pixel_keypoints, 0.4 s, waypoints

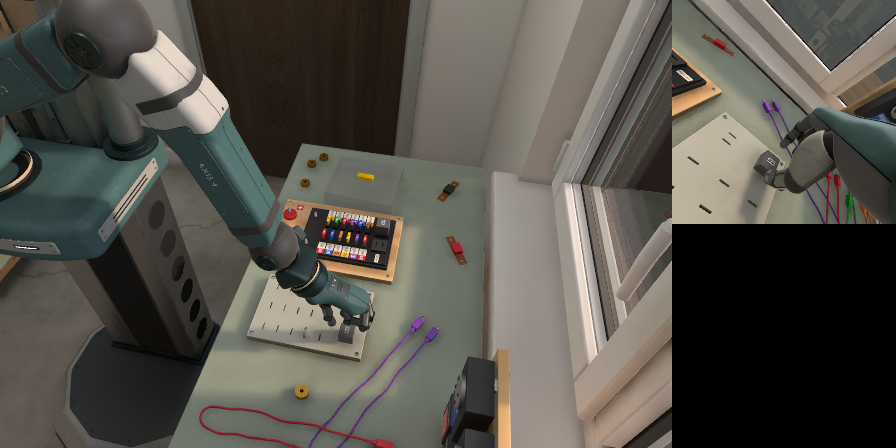R 21 181 884, 1 68 73, 97 16 -16, 26, tips 14 19 124, 15 75 126, 6 44 74. Base. Camera 1533, -1 -68 -73

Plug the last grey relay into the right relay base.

R511602523500654520521660521t501500500i500499500m500500500 B500500500
